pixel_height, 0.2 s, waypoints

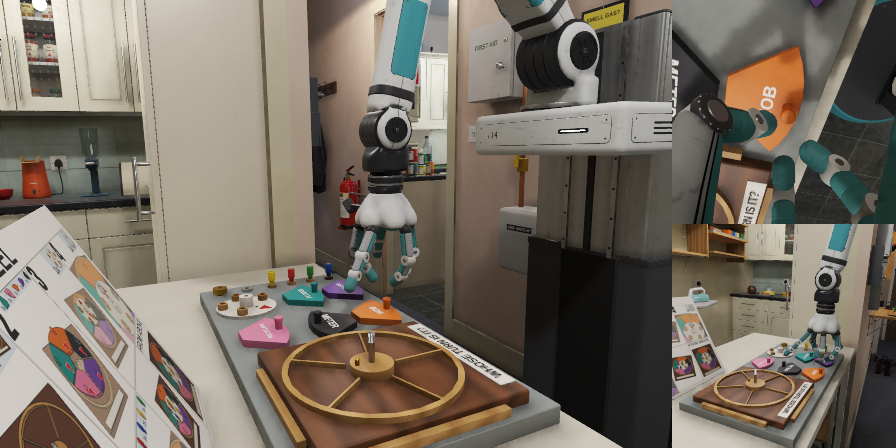R 82 223 774, 0 100 0, 96 0 -27, 26, tips 0 -22 144, 112 -37 129, 12 17 145, -12 16 145, -112 -37 129. Base. Camera 319, 0 16 99, 100 3 0

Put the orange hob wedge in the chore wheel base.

R385280088500500500502t500500501i500501500m501500500r500501500l500501500 B500500500
